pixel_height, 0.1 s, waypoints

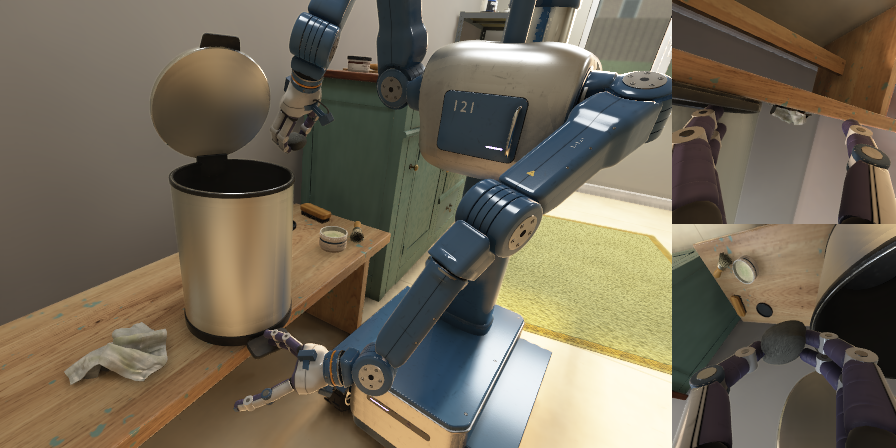R -84 159 813, -19 82 53, -64 31 -71, 37, tips 0 -28 146, 12 27 147, -12 26 147. L -109 546 520, -91 34 25, -20 18 -96, 126, tips 0 75 145, 12 -74 146, -12 -74 147. Camera 567, 3 41 91, 100 -7 0

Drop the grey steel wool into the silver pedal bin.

R272140409488489502496t500502499i500497499m500499500 L258369018498500500491i500507503
